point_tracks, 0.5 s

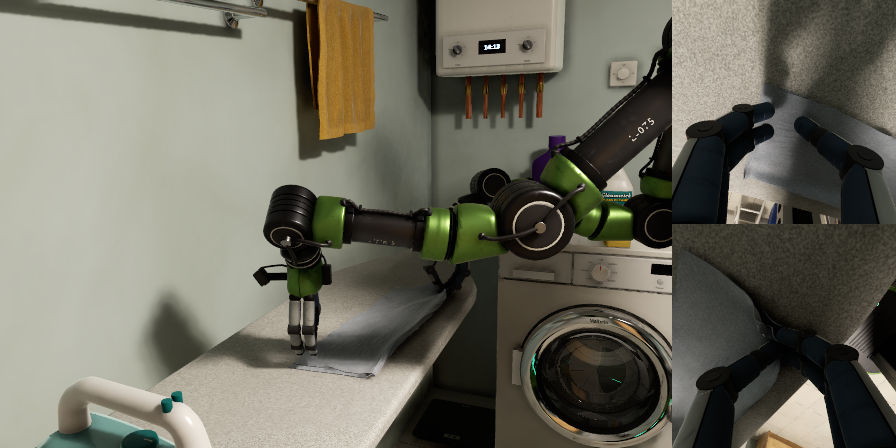R 235 135 1274, -9 98 18, 98 5 20, 0, tips 0 -9 144, 12 2 146, -12 4 147. L -45 196 984, 4 98 19, 18 -19 96, 18, tips 0 18 145, 12 -17 146, -12 -16 147. Camera 1318, -4 -98 -22
0: (451.3, 231.4, 1.251)
1: (439.9, 285.6, 1.272)
2: (448.7, 285.9, 1.276)
3: (0.000, -0.009, 0.144)
4: (0.012, 0.002, 0.146)
5: (-0.012, 0.004, 0.147)
10: (304.6, 271.2, 0.961)
11: (310.4, 336.6, 1.002)
12: (305.3, 345.4, 0.965)
13: (0.000, 0.018, 0.145)
14: (0.012, -0.017, 0.146)
15: (-0.012, -0.016, 0.147)

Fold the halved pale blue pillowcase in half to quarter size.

0: (472.5, 234.5, 1.262)
1: (441.4, 281.5, 1.270)
2: (449.0, 285.3, 1.275)
3: (0.000, 0.022, 0.125)
4: (0.012, -0.023, 0.131)
5: (-0.012, -0.023, 0.131)
10: (305.7, 249.5, 0.959)
11: (311.6, 315.9, 1.001)
12: (306.4, 324.0, 0.963)
13: (0.000, 0.019, 0.145)
14: (0.012, -0.017, 0.147)
15: (-0.012, -0.017, 0.147)
